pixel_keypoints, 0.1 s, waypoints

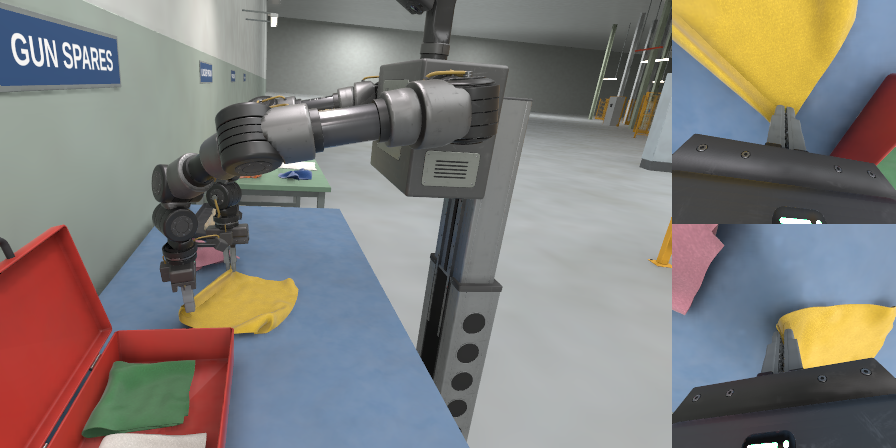R -297 123 1166, 2 97 25, 99 -5 12, 4. L -329 183 929, 0 91 41, 30 39 -87, 2. Base. Camera 1351, 7 -95 -32

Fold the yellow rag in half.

R391491494393554495398553494 L347527488356602492356597486 B500500500
